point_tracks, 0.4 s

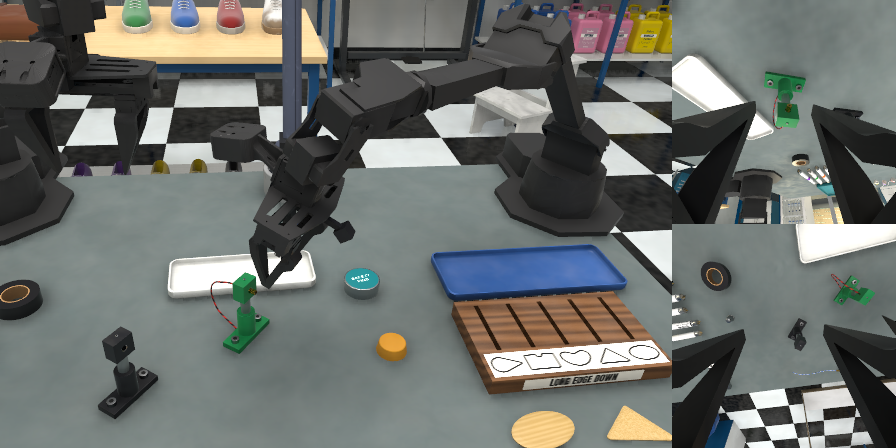R -250 -62 587, -5 85 53, 100 2 5, 66. L -68 48 654, -37 74 57, -36 45 -82, 47. Camera 514, 5 -84 -54
0: (65.2, 43.0, 0.524)
1: (45.8, 161.1, 0.585)
2: (132.1, 163.4, 0.590)
10: (311.5, 183.2, 0.586)
11: (261.3, 281.3, 0.627)
12: (287.5, 251.0, 0.682)

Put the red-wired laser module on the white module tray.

0: (65.3, 42.8, 0.524)
1: (46.0, 161.0, 0.585)
2: (132.3, 163.2, 0.590)
10: (308.7, 193.6, 0.592)
11: (253.8, 286.9, 0.633)
12: (286.0, 260.7, 0.687)
